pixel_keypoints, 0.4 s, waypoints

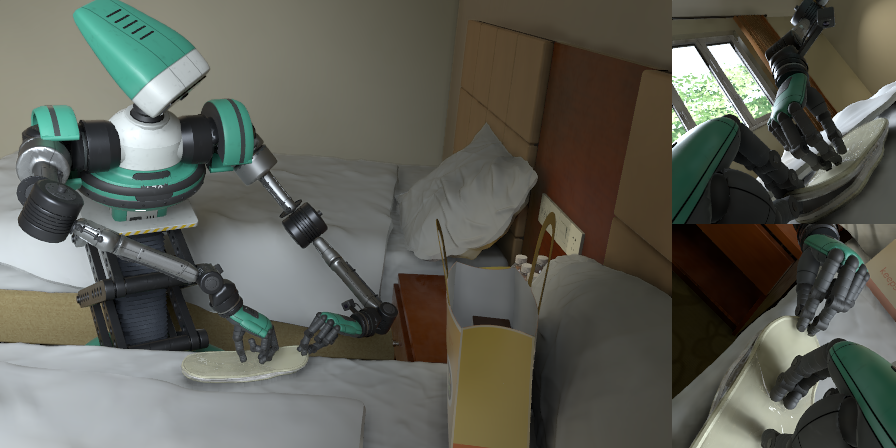R -184 293 1492, -10 94 33, 98 3 22, 24, tips 15 27 125, 23 66 126, 6 67 126, -10 40 66, -21 39 59. L -72 282 1522, -70 67 -27, 42 68 60, 0, tips 15 -35 124, 23 -47 125, 6 -46 125, -10 -43 56, -22 -42 51. Camera 819, 5 -94 -34

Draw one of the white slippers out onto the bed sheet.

R416625499405698499421697498t501500500i501498499m500498499r500500500l500500500 L508627503475688502471681501t505461479i493518490m497519487r500501501l500500500
